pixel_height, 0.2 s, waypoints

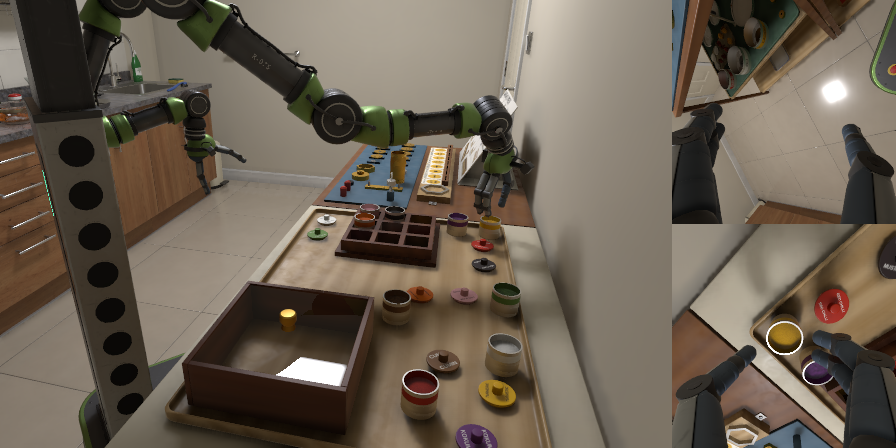R 391 421 1091, 0 100 0, -75 0 -66, 61, tips 0 -40 146, 12 39 146, -12 38 147. L -351 453 1436, 47 82 32, -68 57 -46, 126, tips 0 75 145, 12 -74 147, -12 -74 147. Base. Camera 510, 0 40 92, 100 -1 0

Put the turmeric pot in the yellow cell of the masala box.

R491213067500500500494t500504500i500497500m500497500 L223173056 B500500500
